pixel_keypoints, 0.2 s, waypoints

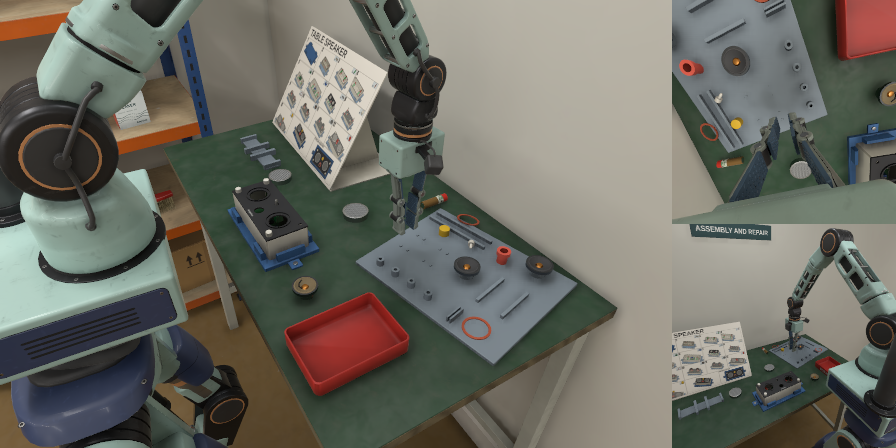R 132 -7 884, 3 79 61, -84 35 -41, 18. Base. Camera 635, -3 -79 -62

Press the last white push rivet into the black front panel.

R622423513624504501604503522 B500500500
